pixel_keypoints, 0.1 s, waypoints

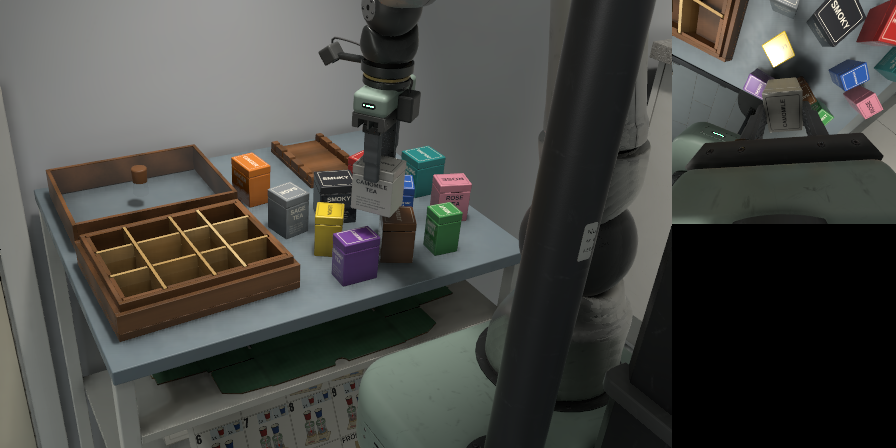R 62 -83 1063, -4 86 50, 43 -44 79, 49. Base. Camera 620, 4 -86 -50

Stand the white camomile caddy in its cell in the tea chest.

R486300463479439467486411464 B500501500
